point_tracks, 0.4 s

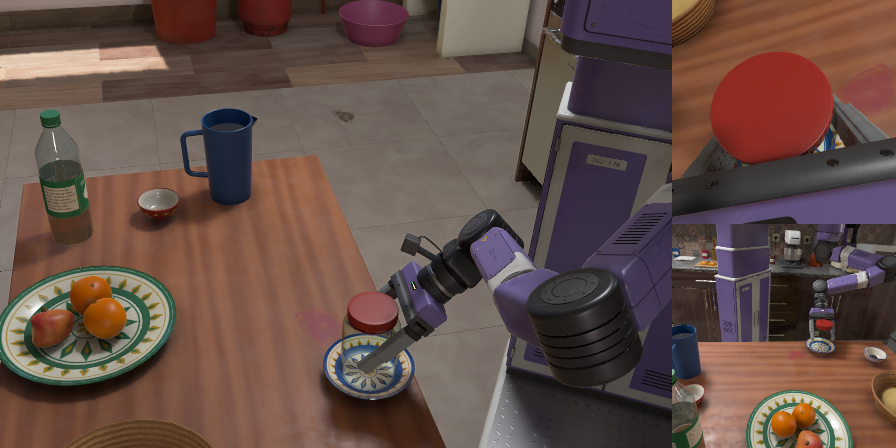R 40 187 1276, -73 62 29, -16 -57 80, 89. Camera 964, 3 -82 -58
0: (417.9, 296.4, 1.241)
1: (367.1, 365.8, 1.232)
2: (354.1, 318.1, 1.320)

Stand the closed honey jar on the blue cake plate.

0: (418.1, 296.7, 1.240)
1: (368.6, 371.0, 1.223)
2: (353.1, 314.2, 1.328)
